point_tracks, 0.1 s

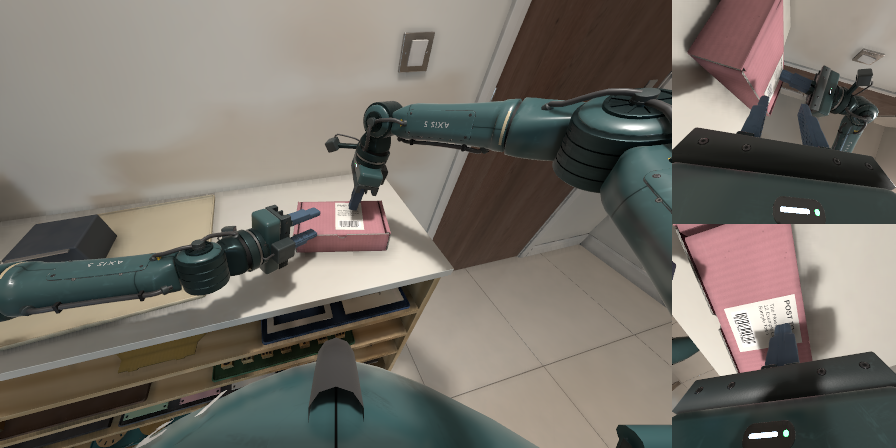R 44 -49 576, -22 70 68, -3 -70 71, 0. L -50 0 476, 67 -30 67, 16 -83 -54, 42. Base. Head 0 43. Camera 432, 0 -73 -68
0: (368.1, 160.6, 0.495)
1: (353.0, 205.9, 0.569)
2: (352.3, 200.8, 0.584)
10: (257.9, 244.3, 0.395)
11: (312.2, 209.9, 0.459)
12: (308.9, 234.9, 0.493)
base: (0.000, 0.000, 0.000)
head: (0.000, 0.751)

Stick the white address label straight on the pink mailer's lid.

0: (365.6, 161.0, 0.482)
1: (350.5, 207.3, 0.556)
2: (349.9, 202.0, 0.570)
10: (231.0, 226.9, 0.372)
11: (293.2, 198.4, 0.445)
12: (287.3, 229.3, 0.476)
head: (0.002, 0.751)
